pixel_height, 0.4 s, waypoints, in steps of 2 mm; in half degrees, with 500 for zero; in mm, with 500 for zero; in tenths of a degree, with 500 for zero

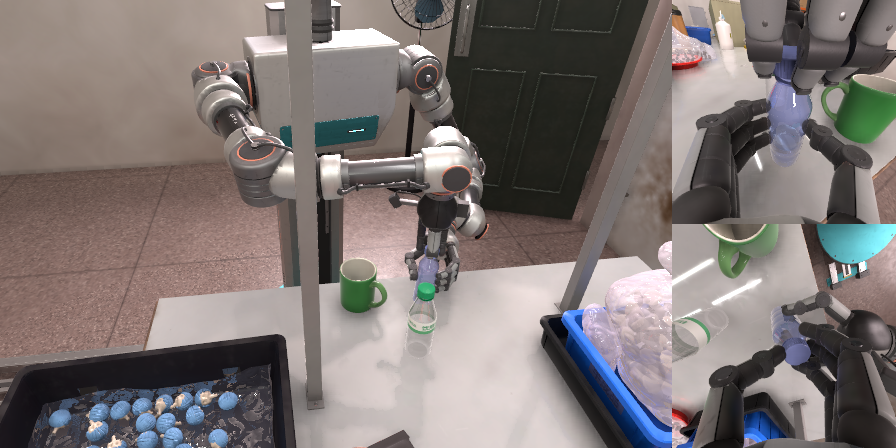R 198 590 753, 0 100 1, 19 -1 98, 22, tips 0 -6 136, 23 25 147, 0 33 149, -23 15 145. L 203 665 762, -36 16 -92, -93 1 37, 36, tips 0 30 145, 23 -23 145, 0 -23 145, -23 -22 145. Base. Camera 1475, 0 57 83, 100 0 0

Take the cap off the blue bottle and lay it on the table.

R431252443501473503484t500525481i500499499m500465489r500482492 L427278403501501500485t500468488i500516495m500516496r500513497 B500500500
